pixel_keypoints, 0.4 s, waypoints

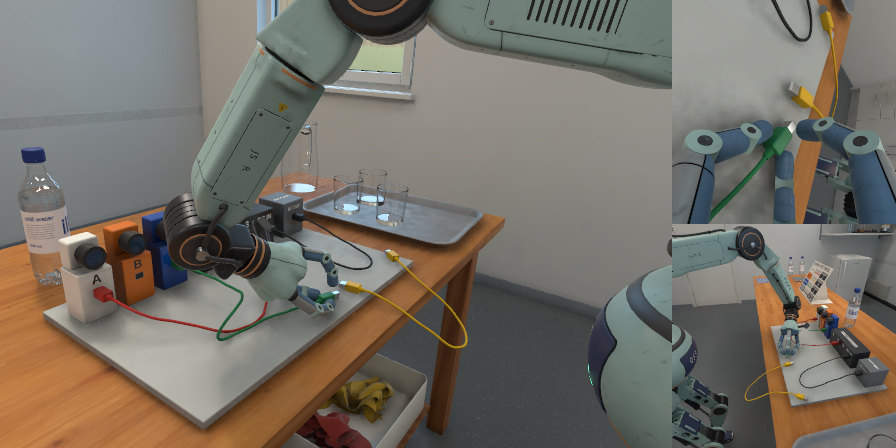R -20 111 720, 61 41 68, 78 -18 -59, 26, tips 0 -20 146, 18 11 146, -18 11 147. Base. Camera 389, 5 -94 -34

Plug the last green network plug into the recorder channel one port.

R435565499478603496496601503t500504500i496498500m504497500
